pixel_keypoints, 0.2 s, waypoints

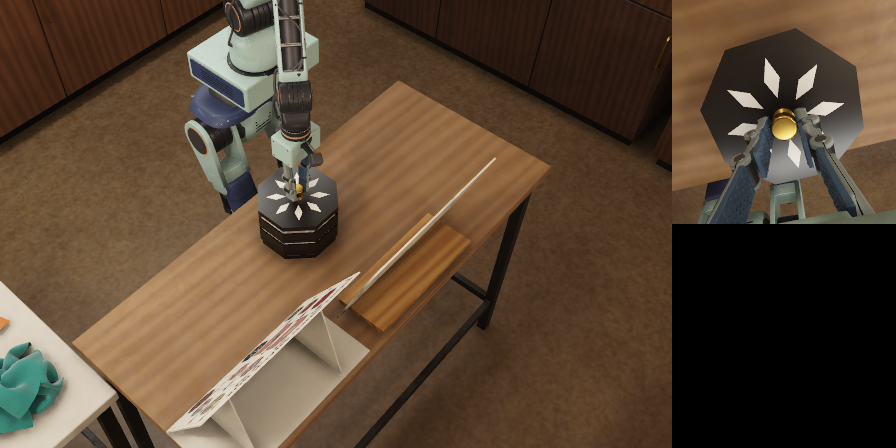R -89 -84 1754, -2 62 78, -66 58 -47, 28. Base. Camera 1479, 1 -62 -78

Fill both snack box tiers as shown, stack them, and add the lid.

R461393503464443498459450506 B500500500
